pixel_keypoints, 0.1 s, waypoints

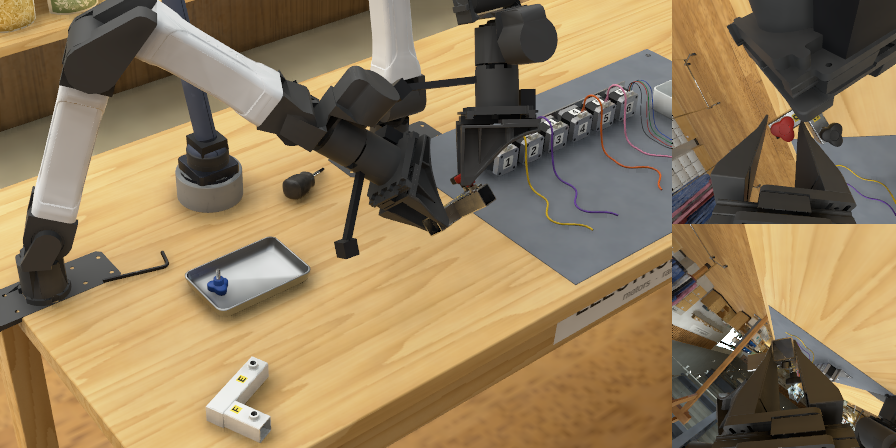R 131 -1 1486, 80 42 43, -56 29 77, 25. L 169 -63 1478, 2 100 8, 2 -8 100, 40. Camera 986, 2 -80 -60

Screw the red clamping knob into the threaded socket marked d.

R527439500606492503589503498 L618297520614435498638421502
